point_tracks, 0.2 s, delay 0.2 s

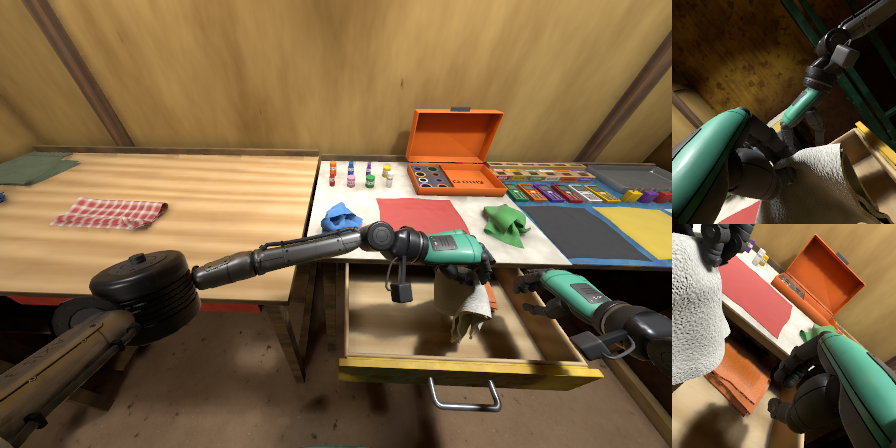R 408 159 485, -1 47 88, -6 -88 47, 20, tips 15 29 124, 21 64 126, 4 64 126, -12 65 121, -28 67 109. L 267 107 431, 61 61 51, -79 43 43, 3, tips 14 -39 124, 18 -57 126, 3 -56 125, -13 -49 122, -28 -51 109. Base. Head 0 32. Camera 1262, 0 -75 -66
0: (577.0, 283.8, 0.379)
1: (527.8, 306.3, 0.476)
2: (519.4, 287.3, 0.494)
3: (0.015, 0.029, 0.124)
4: (0.021, 0.064, 0.126)
5: (0.004, 0.064, 0.126)
6: (-0.012, 0.065, 0.121)
7: (-0.028, 0.067, 0.109)
10: (452.2, 243.5, 0.370)
11: (467.3, 280.8, 0.436)
12: (479.9, 276.9, 0.426)
13: (0.014, -0.039, 0.124)
14: (0.018, -0.057, 0.126)
15: (0.003, -0.056, 0.125)
16: (-0.013, -0.049, 0.122)
17: (-0.028, -0.051, 0.109)
base: (0.000, 0.000, 0.000)
head: (0.001, 0.551)

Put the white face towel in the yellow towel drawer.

0: (576.9, 283.8, 0.379)
1: (527.7, 306.4, 0.475)
2: (519.3, 287.3, 0.494)
6: (-0.012, 0.064, 0.121)
7: (-0.028, 0.066, 0.109)
10: (456.9, 252.7, 0.383)
11: (472.8, 287.1, 0.447)
12: (483.6, 283.8, 0.438)
13: (0.019, -0.072, 0.107)
14: (0.020, -0.036, 0.117)
15: (0.004, -0.045, 0.120)
16: (-0.012, -0.049, 0.122)
head: (0.000, 0.553)
